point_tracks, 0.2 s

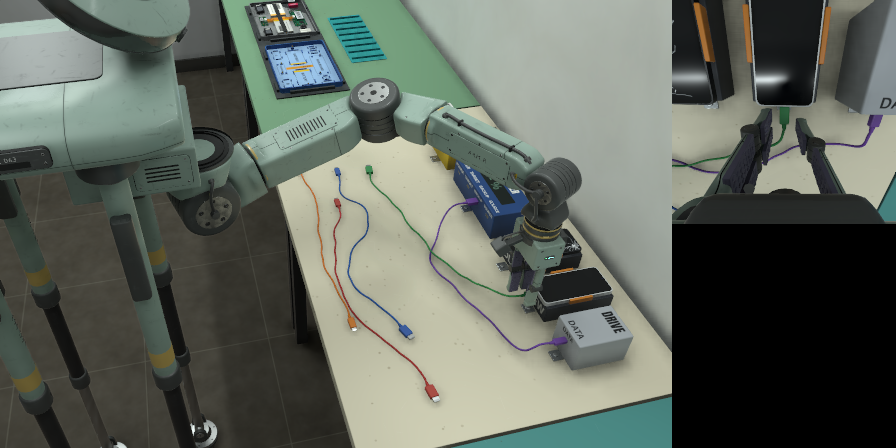R 349 121 1253, 0 75 66, 26 63 -73, 30. Base. Camera 972, 0 -75 -66
0: (536.6, 240.6, 1.174)
1: (518.0, 279.1, 1.271)
2: (530.6, 298.2, 1.235)
base: (0.000, 0.000, 0.000)

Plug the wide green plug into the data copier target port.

0: (529.8, 232.0, 1.165)
1: (513.3, 271.9, 1.261)
2: (526.5, 290.5, 1.225)
